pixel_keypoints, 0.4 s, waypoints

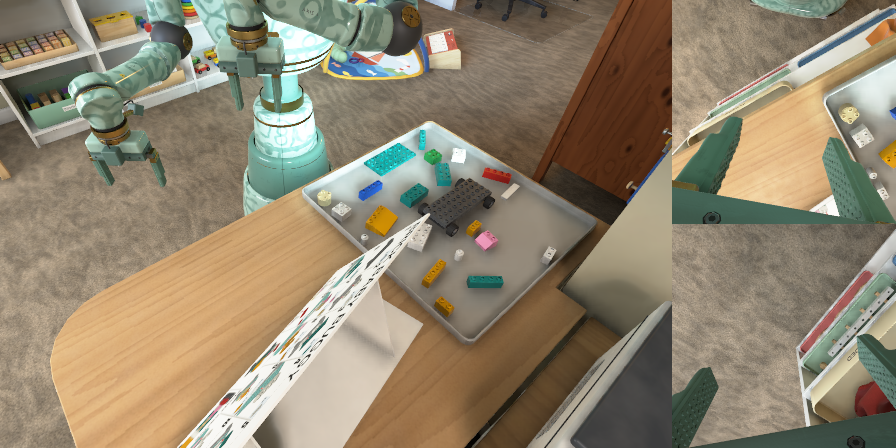R -458 -101 922, -1 67 74, 100 2 -1, 110. L -151 -235 787, -1 67 74, 100 5 -3, 64. Base. Camera 1440, 1 -67 -74

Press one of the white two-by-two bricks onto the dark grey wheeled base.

R280368500 L470332567487415549460400570 B500500500
